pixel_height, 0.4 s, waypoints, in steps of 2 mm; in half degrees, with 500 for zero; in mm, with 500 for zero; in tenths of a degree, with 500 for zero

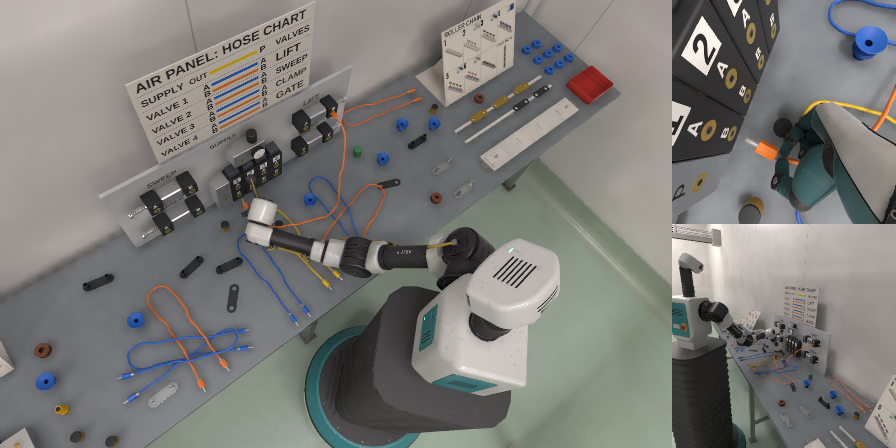R -135 1399 689, -64 77 10, 68 50 54, 0, tips 17 34 107, 19 51 108, 7 45 62, -10 43 55, -22 42 51. Base. Camera 2301, 10 90 43, 99 -11 0

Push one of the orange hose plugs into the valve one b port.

R245209448500500500500t501507496i502492495m500500501r500500500l500500500 B500500500
